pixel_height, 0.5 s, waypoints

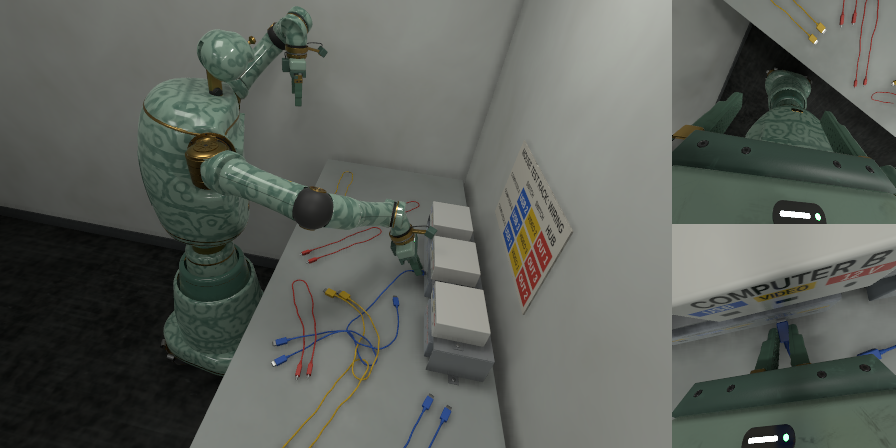R 301 751 793, 50 86 -10, -20 1 -98, 15. L -101 400 1209, 0 100 0, 18 0 -98, 110. Base. Camera 793, 4 60 80, 100 -7 0

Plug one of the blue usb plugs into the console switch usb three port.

R422268043500500497486 L296095394499500500500 B500500500
